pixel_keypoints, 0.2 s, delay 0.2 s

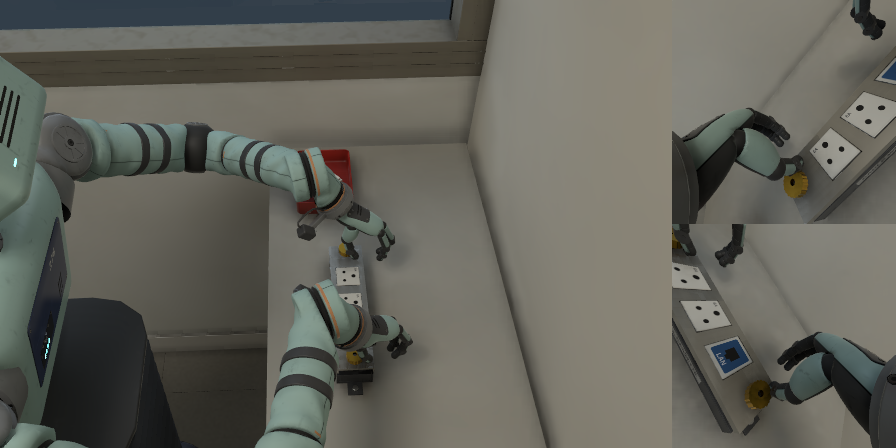R 64 201 1104, -1 67 74, 93 -27 25, 28, tips 11 25 103, 18 65 106, 3 66 105. L 50 51 1238, -1 67 75, -100 -2 1, 29, tips 16 -23 103, 18 -66 105, 3 -65 105. Base. Camera 1011, 1 -67 -74

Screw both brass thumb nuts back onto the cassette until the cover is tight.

R532625501510701499547682502t499485501i500500500m500500500 L521467505502537504537538504t498511501i500500500m500500500 B500500500
